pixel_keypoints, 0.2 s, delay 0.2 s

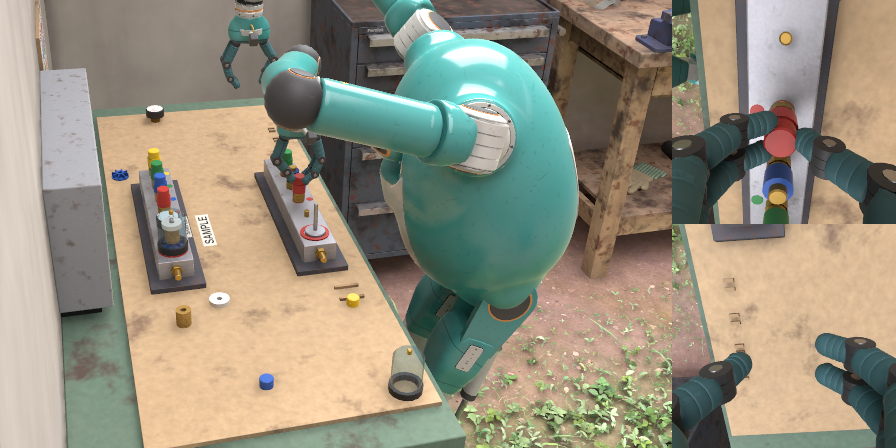R -193 -321 1997, -5 85 52, -96 10 -25, 43, tips 0 -31 145, 12 29 147, -12 29 147. L -75 -97 1802, -5 86 52, -96 11 -26, 11, tips 0 15 144, 12 -12 146, -12 -15 146. Base. Camera 973, 5 -85 -52

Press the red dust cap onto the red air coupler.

R413204500427281501398284500t500500500i500500500m500499500 L463343500452426499471424501t500505500i500495499m500494499
